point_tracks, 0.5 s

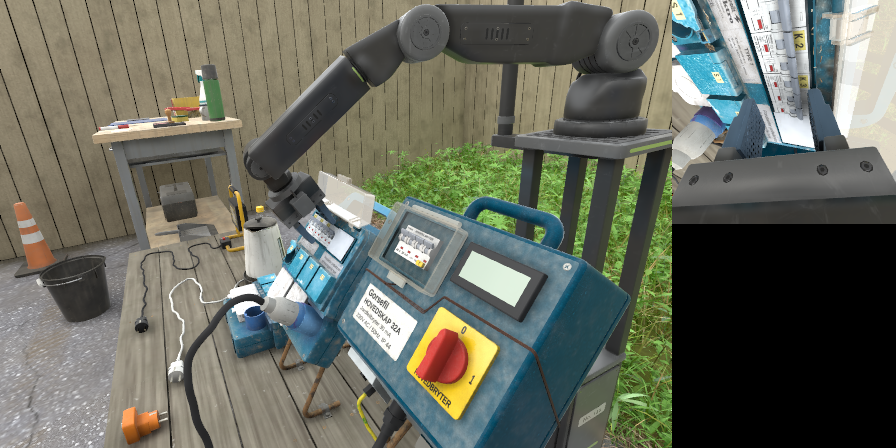R -37 5 754, 54 68 50, 72 -67 15, 46. Camera 654, -7 -94 -35
0: (280.5, 181.8, 0.694)
1: (304.6, 236.5, 0.749)
2: (328.3, 214.7, 0.759)

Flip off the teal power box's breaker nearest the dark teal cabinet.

0: (280.1, 188.4, 0.697)
1: (304.1, 242.5, 0.752)
2: (327.8, 220.6, 0.761)
